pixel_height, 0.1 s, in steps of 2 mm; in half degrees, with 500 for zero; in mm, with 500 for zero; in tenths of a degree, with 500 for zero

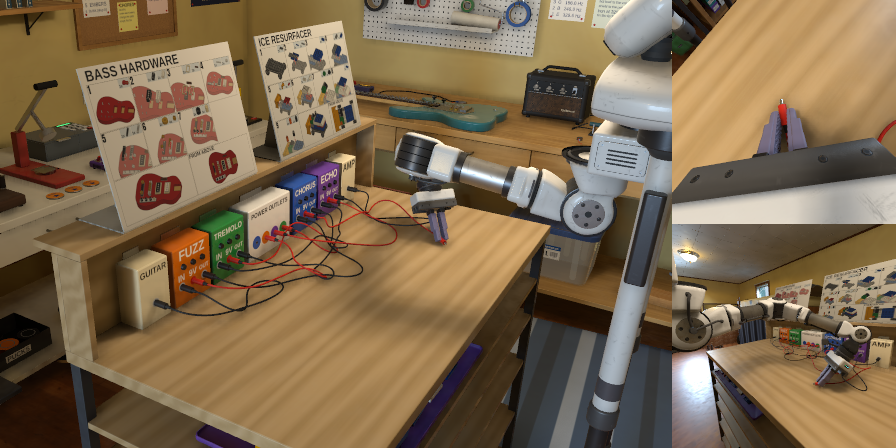R 299 730 1651, 21 79 -57, -94 1 -33, 10. Base. Camera 1600, 1 39 92, 100 -3 0

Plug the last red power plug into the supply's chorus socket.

R440223452500494500490 B500500500
